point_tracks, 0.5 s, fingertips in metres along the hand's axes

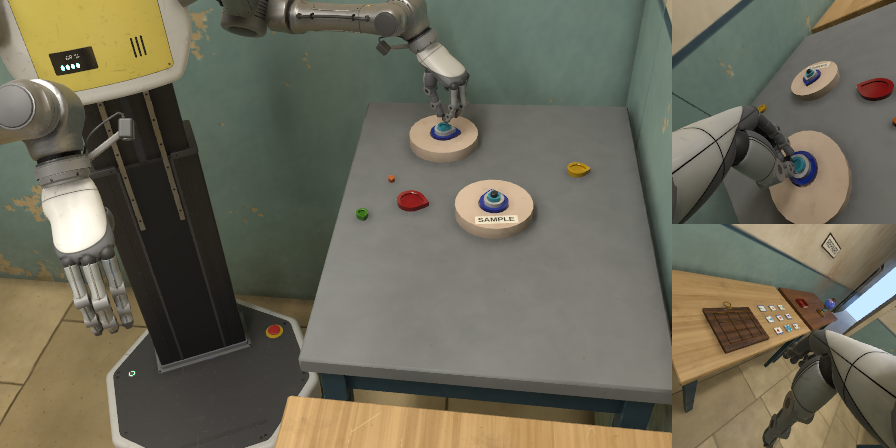R -284 81 971, 9 75 65, 30 60 -74, 104, tips 9 -10 133, 25 112 135, 7 113 135, -11 113 131. L 235 -240 1637, 10 75 66, -76 -37 53, 6, tips 17 -40 133, 25 -63 135, 7 -61 134, -11 -47 60. Base. Camera 984, -9 -75 -65
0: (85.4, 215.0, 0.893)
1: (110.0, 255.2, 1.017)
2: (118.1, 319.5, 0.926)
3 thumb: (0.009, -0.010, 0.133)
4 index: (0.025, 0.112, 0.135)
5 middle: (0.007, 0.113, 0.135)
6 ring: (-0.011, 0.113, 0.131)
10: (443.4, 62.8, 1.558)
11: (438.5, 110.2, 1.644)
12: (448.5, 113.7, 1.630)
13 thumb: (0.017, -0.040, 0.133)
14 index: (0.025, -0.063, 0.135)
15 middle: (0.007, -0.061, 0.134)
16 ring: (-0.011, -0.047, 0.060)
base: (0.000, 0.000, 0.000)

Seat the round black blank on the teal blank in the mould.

0: (85.2, 214.9, 0.893)
1: (109.9, 255.2, 1.017)
2: (118.0, 319.4, 0.926)
10: (442.4, 67.2, 1.563)
11: (438.9, 114.8, 1.647)
12: (446.4, 117.6, 1.636)
13 thumb: (0.018, -0.049, 0.130)
14 index: (0.024, -0.057, 0.134)
15 middle: (0.006, -0.058, 0.133)
16 ring: (-0.011, -0.046, 0.060)
